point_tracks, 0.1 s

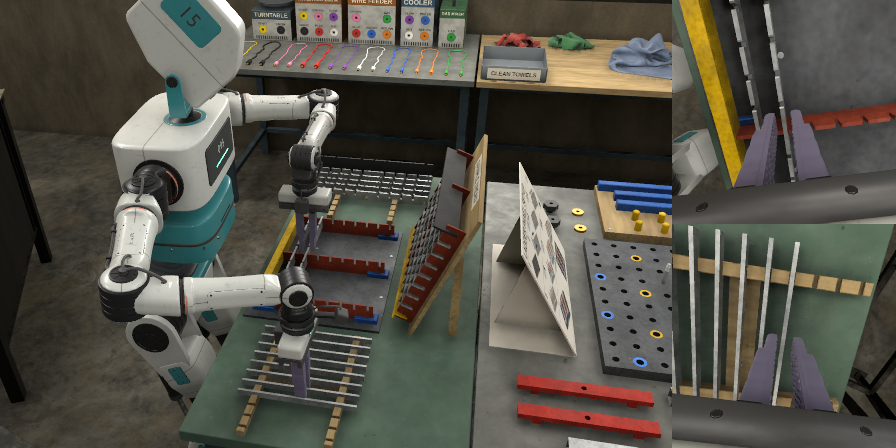R -69 334 1372, 2 84 54, -22 54 -82, 18. L -75 54 1779, 2 84 54, 98 10 -18, 18. Base. Camera 1082, -2 -84 -54
0: (298.3, 342.2, 1.306)
1: (303.8, 379.0, 1.387)
2: (299.0, 392.4, 1.356)
10: (304.7, 204.7, 1.714)
11: (313.5, 244.1, 1.776)
12: (299.8, 242.6, 1.782)
base: (0.000, 0.000, 0.000)

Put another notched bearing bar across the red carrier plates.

0: (298.1, 342.6, 1.307)
1: (303.6, 379.3, 1.387)
2: (298.8, 392.7, 1.357)
10: (308.4, 193.3, 1.722)
11: (317.2, 232.3, 1.785)
12: (303.3, 231.9, 1.788)
